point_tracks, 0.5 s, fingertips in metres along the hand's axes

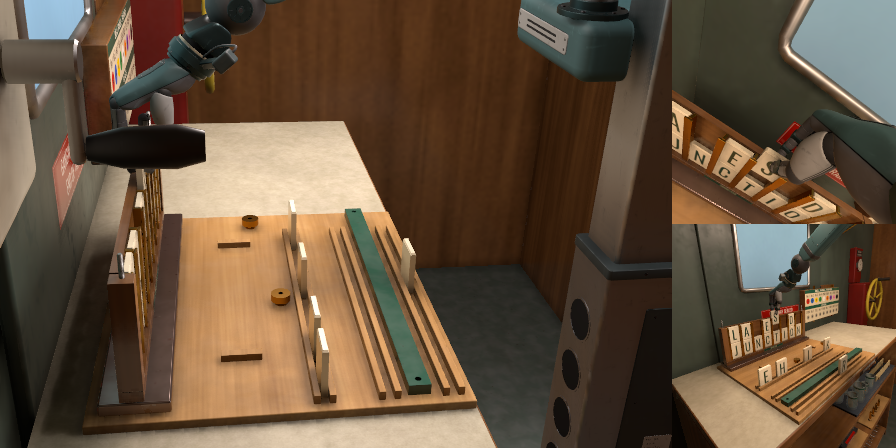R -253 -79 1065, -8 95 29, -99 -4 -12, 0, tips 15 37 124, 16 57 125, 7 45 63. Base. Camera 597, 3 -90 -43
0: (140.3, 68.2, 1.030)
1: (147.3, 162.1, 1.066)
2: (131.5, 161.3, 1.063)
3 thumb: (0.015, 0.037, 0.124)
4 index: (0.016, 0.057, 0.125)
5 middle: (0.007, 0.045, 0.063)
base: (0.000, 0.000, 0.000)

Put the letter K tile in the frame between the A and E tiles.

0: (159.2, 58.0, 1.040)
1: (169.5, 151.5, 1.077)
2: (145.3, 150.1, 1.073)
3 thumb: (0.015, 0.028, 0.124)
4 index: (0.015, 0.065, 0.125)
5 middle: (0.006, 0.044, 0.069)
